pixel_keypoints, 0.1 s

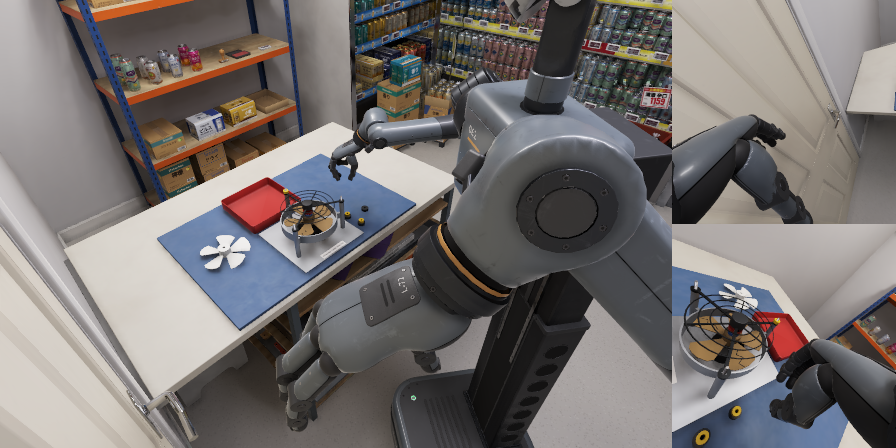R 28 -163 1369, 6 77 64, -97 -12 22, 25, tips 17 26 123, 25 67 125, 6 68 124, -13 40 66. L 25 129 357, 5 76 65, 99 -12 6, 96, tips 17 13 122, 29 -106 123, 6 -107 125, -18 -107 121. Base. Camera 946, -5 -76 -65

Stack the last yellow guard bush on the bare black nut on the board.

R487378491495425495485426488t500504499i500497499m500498499r500500499 L524580502589702501461730501 B500500500
